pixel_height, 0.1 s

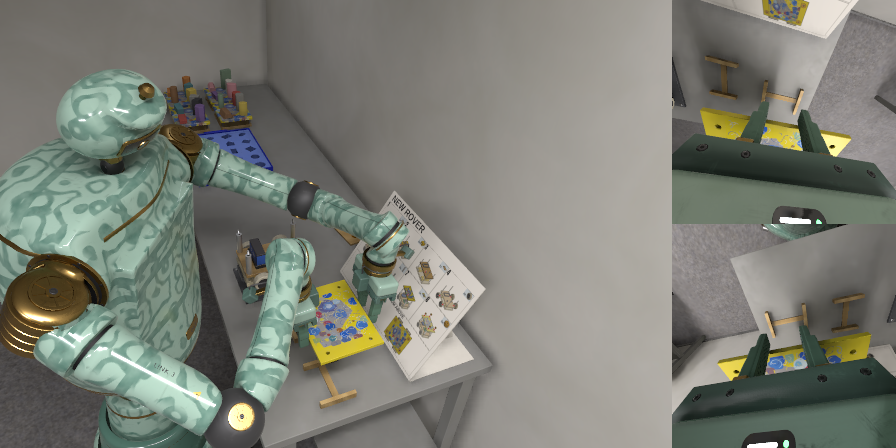R -29 800 695, 9 100 4, -40 0 92, 42. L 116 794 761, -8 100 -3, 41 1 -91, 42. Base. Camera 1008, 4 59 80, 100 -6 0

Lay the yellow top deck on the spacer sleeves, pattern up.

R302330211501501497499 L362312213497501503500 B500500507
